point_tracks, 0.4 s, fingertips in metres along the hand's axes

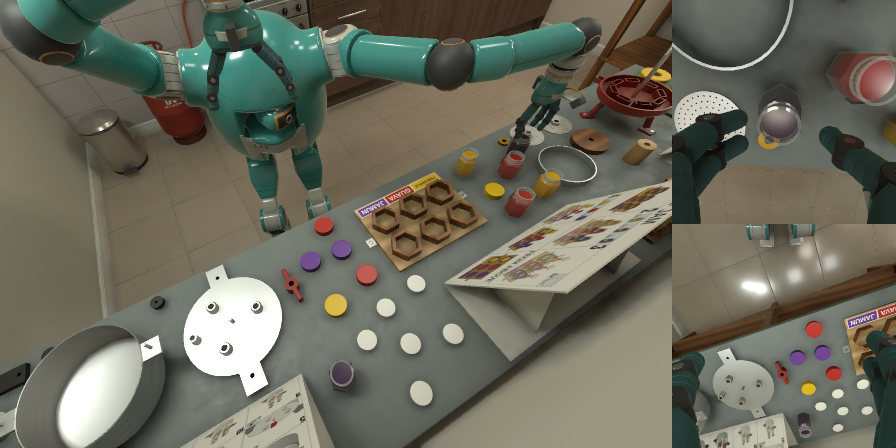R -155 -241 570, 6 57 82, 97 -21 8, 126, tips 0 -75 146, 12 74 147, -12 74 147. L 533 -264 839, 5 58 82, -86 44 -25, 57, tips 0 37 145, 12 -37 146, -12 -37 146. Base. Camera 1464, -6 -57 -82
0: (230.5, 23.5, 0.472)
1: (213.1, 101.5, 0.564)
2: (290.6, 87.6, 0.575)
3 thumb: (0.000, -0.075, 0.146)
4 index: (0.012, 0.074, 0.147)
5 middle: (-0.012, 0.074, 0.147)
10: (550.6, 86.7, 0.742)
11: (517.9, 132.7, 0.830)
12: (537.4, 122.6, 0.849)
13 thumb: (0.000, 0.037, 0.145)
14 index: (0.012, -0.037, 0.146)
15 middle: (-0.012, -0.037, 0.146)
base: (0.000, 0.000, 0.000)

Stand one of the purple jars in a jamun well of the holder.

0: (230.5, 23.5, 0.472)
1: (213.2, 101.5, 0.564)
2: (290.6, 87.6, 0.575)
10: (543.2, 98.8, 0.771)
11: (512.5, 142.1, 0.859)
12: (531.5, 131.9, 0.879)
13 thumb: (0.000, 0.038, 0.145)
